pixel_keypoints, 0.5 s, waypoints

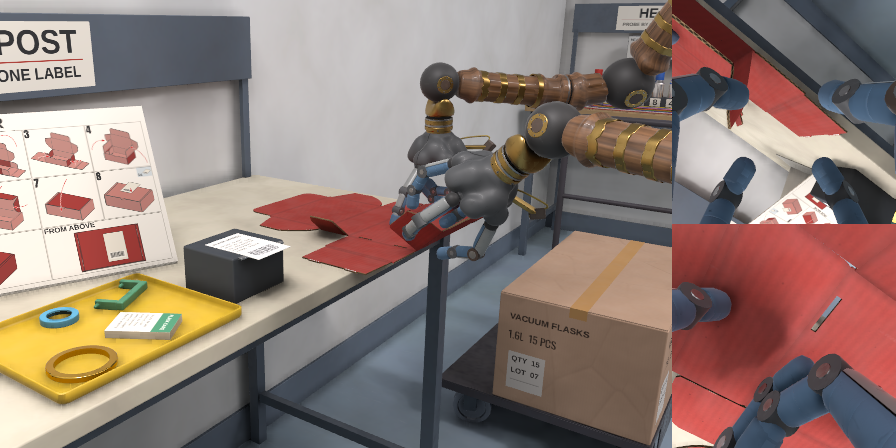R 226 -30 1483, 3 94 34, -76 24 -61, 174, tips 0 -66 177, -25 0 112, -5 128 169, 17 0 147. L 162 4 1145, -53 49 69, 47 85 -24, 80, tips 0 49 179, 50 0 179, 0 -50 179, -50 0 179. Base. Camera 1264, 0 -96 -29

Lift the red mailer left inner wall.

R599407500626469498572502506t500500500i500500501m500487507r504500495 L583496502553582502527512501t500500500i500500500m500500500r500500500 B500500500
